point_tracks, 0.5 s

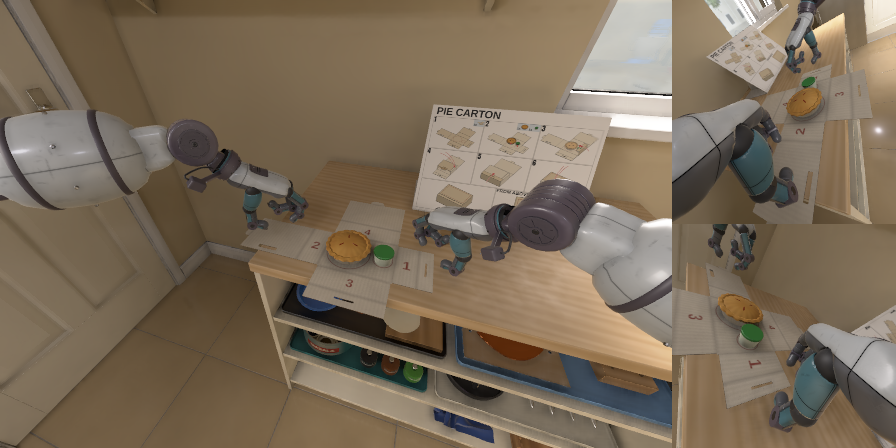R 225 71 595, -6 69 72, -48 -65 59, 32, tips 24 22 135, 24 94 137, 8 54 93. L -139 0 628, 6 76 64, -95 25 -20, 31, tips 23 -23 135, 24 -94 137, 8 -55 93. Base. Head 25 38. Camera 452, 0 -78 -62
0: (452.1, 216.9, 0.508)
1: (440.1, 261.7, 0.580)
2: (424.5, 245.7, 0.610)
3: (0.024, 0.022, 0.135)
4: (0.024, 0.094, 0.137)
5: (0.008, 0.054, 0.093)
10: (267.1, 180.4, 0.551)
11: (268.1, 225.5, 0.623)
12: (288.7, 220.4, 0.634)
13: (0.023, -0.023, 0.135)
14: (0.024, -0.094, 0.137)
15: (0.008, -0.055, 0.093)
base: (0.000, 0.000, 0.000)
head: (0.436, 0.671)

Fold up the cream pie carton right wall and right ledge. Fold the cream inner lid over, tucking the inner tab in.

0: (451.5, 218.5, 0.510)
1: (439.6, 262.9, 0.581)
2: (424.0, 246.9, 0.611)
5: (0.009, 0.054, 0.093)
10: (239.5, 188.9, 0.588)
11: (244.3, 229.1, 0.665)
12: (263.8, 227.7, 0.663)
14: (0.024, -0.094, 0.138)
15: (0.008, -0.054, 0.093)
head: (0.433, 0.671)
